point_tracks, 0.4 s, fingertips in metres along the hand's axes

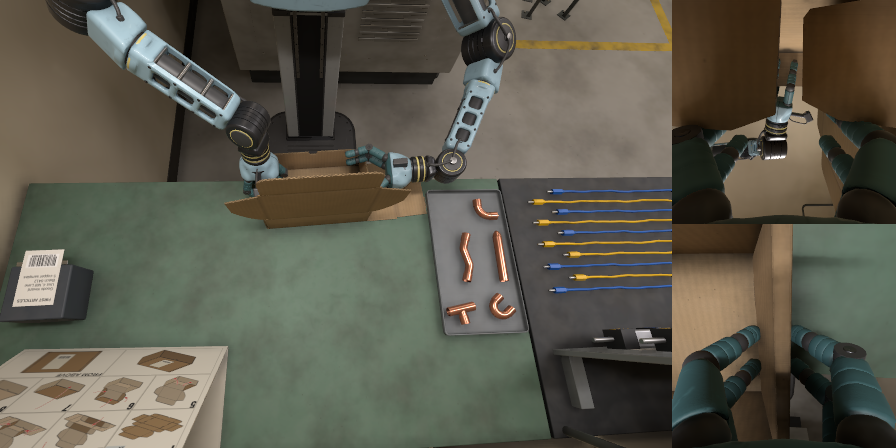R -173 -84 821, -4 45 89, -99 9 -9, 23, tips 19 -28 132, 19 11 132, -19 11 132, -19 -31 132. L 39 -114 780, -99 8 6, 6 95 -31, 73, tips 19 45 131, 19 -44 131, -19 -45 131, -19 44 131. Base. Camera 795, 6 -31 -95
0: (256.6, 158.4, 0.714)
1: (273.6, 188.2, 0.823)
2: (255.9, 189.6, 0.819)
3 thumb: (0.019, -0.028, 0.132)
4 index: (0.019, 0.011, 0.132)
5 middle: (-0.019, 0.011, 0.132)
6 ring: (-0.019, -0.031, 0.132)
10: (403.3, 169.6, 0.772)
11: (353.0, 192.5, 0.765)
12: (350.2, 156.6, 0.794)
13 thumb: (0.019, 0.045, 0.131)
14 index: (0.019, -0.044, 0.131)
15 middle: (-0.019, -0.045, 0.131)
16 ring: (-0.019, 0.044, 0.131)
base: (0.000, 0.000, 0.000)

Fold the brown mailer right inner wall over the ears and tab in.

0: (256.4, 159.5, 0.716)
1: (268.6, 189.4, 0.824)
2: (260.4, 190.0, 0.822)
3 thumb: (0.019, 0.008, 0.115)
4 index: (0.019, -0.032, 0.095)
5 middle: (-0.019, -0.032, 0.095)
6 ring: (-0.019, 0.019, 0.103)
10: (402.1, 171.7, 0.780)
11: (352.4, 194.4, 0.772)
12: (349.6, 158.0, 0.801)
14 index: (0.019, -0.045, 0.132)
